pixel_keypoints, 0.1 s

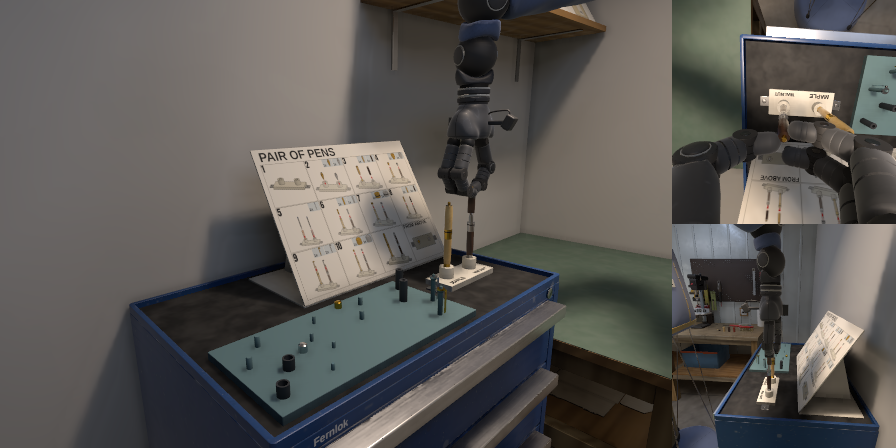R 267 -59 856, 2 97 23, -75 17 -64, 4, tips 0 -15 159, 15 13 161, -15 9 159. Base. Camera 312, -2 -97 -23

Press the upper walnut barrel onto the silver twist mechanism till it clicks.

R633366501633455498628456503t500503498i500495497m500500500
